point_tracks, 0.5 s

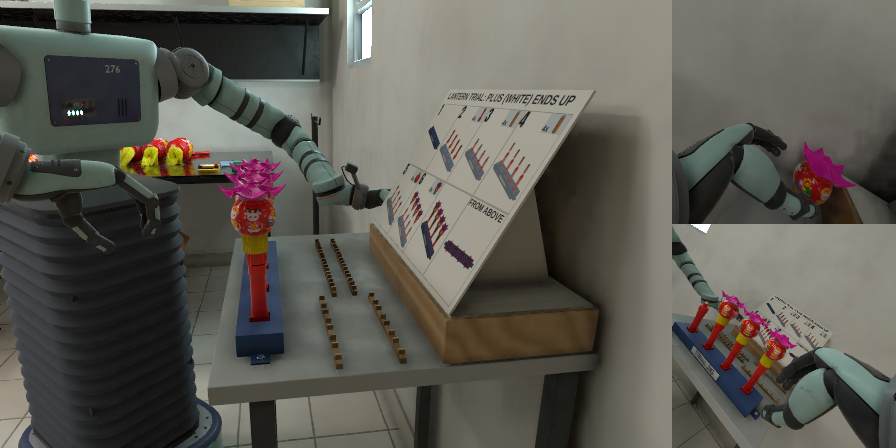R -226 11 506, 26 76 60, 86 -47 22, 30, tips 13 18 105, 18 60 105, 4 61 105. L 177 -36 1074, 67 43 -61, -73 19 -66, 68, tips 13 1 105, 18 -79 105, 4 -80 105. Base. Camera 1107, 0 -96 -28
0: (56.4, 136.2, 0.434)
1: (102.3, 244.1, 0.501)
2: (147.1, 221.9, 0.512)
3: (0.013, 0.018, 0.105)
4: (0.018, 0.060, 0.105)
5: (0.004, 0.061, 0.105)
10: (374.7, 187.1, 1.148)
11: (400.0, 210.6, 1.045)
12: (424.1, 203.9, 1.104)
13: (0.013, 0.001, 0.105)
14: (0.018, -0.079, 0.105)
15: (0.004, -0.080, 0.105)
base: (0.000, 0.000, 0.000)

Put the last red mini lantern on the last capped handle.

0: (55.8, 136.2, 0.434)
1: (102.0, 244.1, 0.501)
2: (146.6, 221.9, 0.512)
3: (0.013, 0.017, 0.105)
5: (0.004, 0.060, 0.105)
10: (378.3, 189.1, 1.145)
11: (404.2, 213.0, 1.043)
12: (427.9, 206.2, 1.101)
14: (0.018, -0.080, 0.106)
